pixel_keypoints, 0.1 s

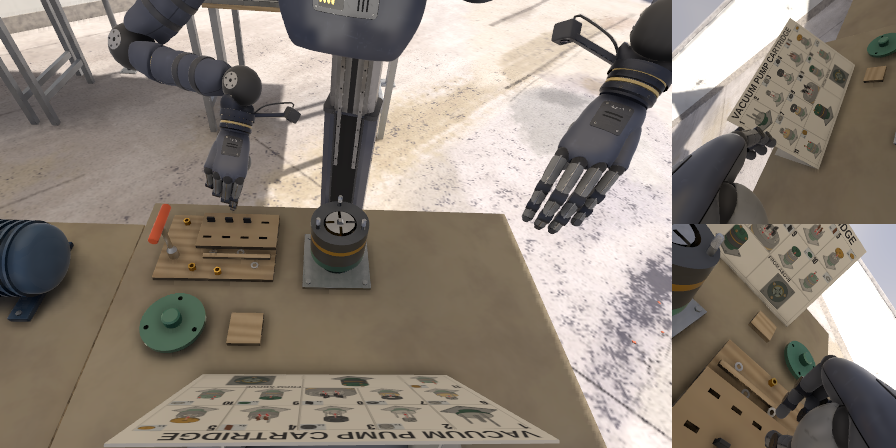R -208 -49 752, -24 70 68, 1 70 -72, 5, tips 15 32 125, 15 61 126, 6 44 74, -10 40 66, -21 39 59. L 300 -46 520, -6 66 75, 62 -56 55, 96, tips 15 26 114, 21 -121 115, 4 -121 116, -12 -122 112, -28 -117 93. Base. Camera 1490, 6 -66 -75

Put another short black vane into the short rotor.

R383398533384462529380473530t500500500i500500500m500500500r500500500l501500500 L759339500t500501500i500500500m500500500r500500500l500499499
